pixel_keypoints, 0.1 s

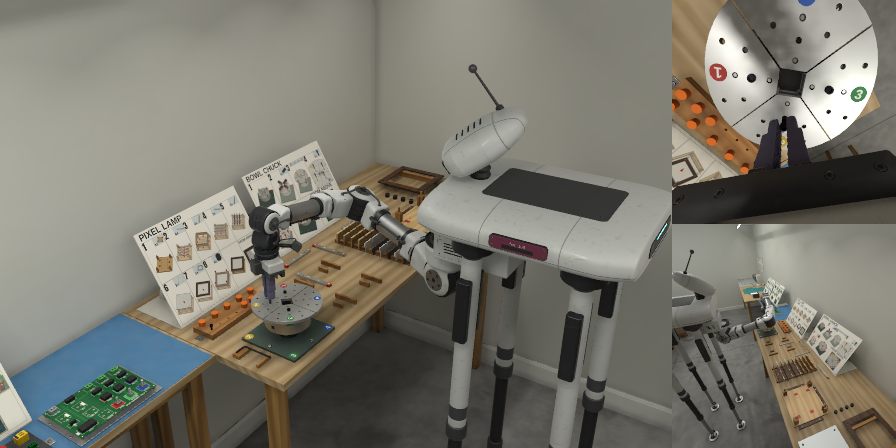R -182 191 2001, 2 90 44, 53 37 -77, 9. Base. Camera 2063, -2 -89 -45

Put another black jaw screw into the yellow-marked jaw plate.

R430546500432601498435605502
